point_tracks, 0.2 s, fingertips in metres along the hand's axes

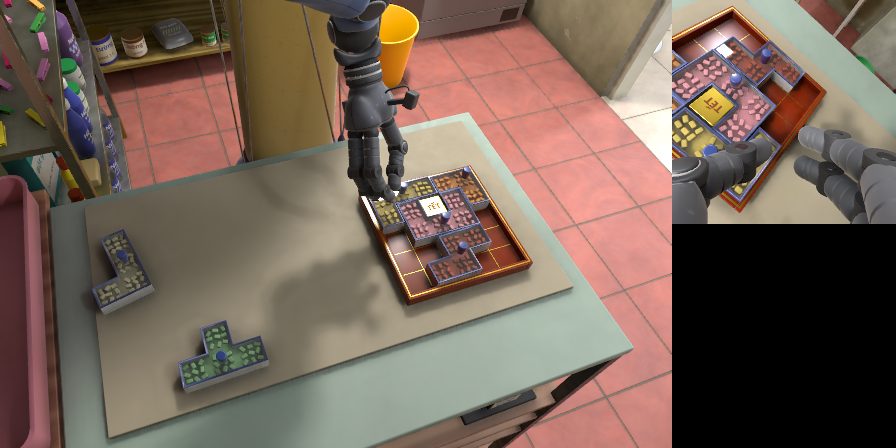R 88 -66 915, 24 90 37, -55 44 -71, 22, tips 0 -23 176, 15 23 178, -15 21 177. Base. Camera 828, 4 -58 -81
0: (371.6, 116.6, 0.871)
1: (392.1, 179.9, 0.930)
2: (380.3, 189.3, 0.900)
3 thumb: (0.000, -0.023, 0.176)
4 index: (0.015, 0.023, 0.178)
5 middle: (-0.015, 0.021, 0.177)
base: (0.000, 0.000, 0.000)

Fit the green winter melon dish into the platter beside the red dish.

0: (352.0, 132.3, 0.845)
1: (373.8, 196.4, 0.905)
2: (359.9, 206.9, 0.875)
3 thumb: (0.000, -0.024, 0.177)
5 middle: (-0.015, 0.022, 0.178)
